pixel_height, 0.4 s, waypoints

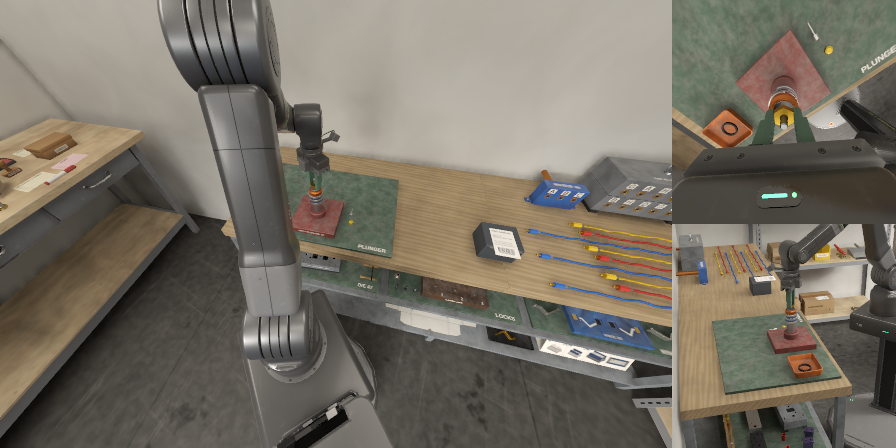R -73 514 605, 0 100 0, 68 0 -74, 26. Base. Camera 708, 0 77 63, 100 0 0

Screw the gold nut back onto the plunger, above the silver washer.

R314182194500602499487 B500500500
